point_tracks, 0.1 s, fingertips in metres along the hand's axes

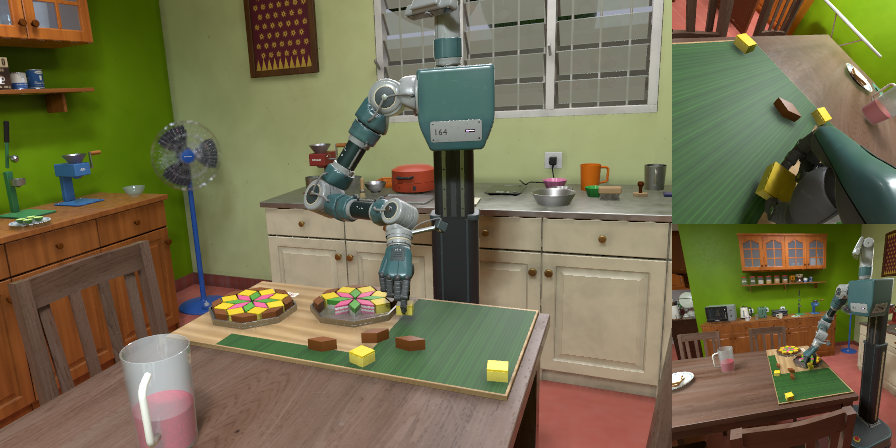R 164 191 1351, 7 97 23, -22 24 -95, 21, tips 15 21 124, 15 70 125, 7 44 71, -10 40 64, -21 39 58. Base. Camera 1302, -6 -97 -22
0: (401.7, 255.1, 1.323)
1: (404.8, 300.0, 1.370)
2: (403.0, 306.4, 1.332)
3 thumb: (0.015, 0.021, 0.124)
4 index: (0.015, 0.070, 0.125)
5 middle: (0.007, 0.044, 0.071)
6 ring: (-0.010, 0.040, 0.064)
7 little: (-0.021, 0.039, 0.058)
base: (0.000, 0.000, 0.000)

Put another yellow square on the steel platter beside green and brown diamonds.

0: (391.0, 247.2, 1.319)
1: (395.1, 291.3, 1.370)
2: (392.6, 297.9, 1.335)
3 thumb: (0.015, 0.024, 0.124)
4 index: (0.015, 0.068, 0.125)
5 middle: (0.006, 0.044, 0.071)
6 ring: (-0.010, 0.041, 0.063)
7 little: (-0.021, 0.039, 0.057)
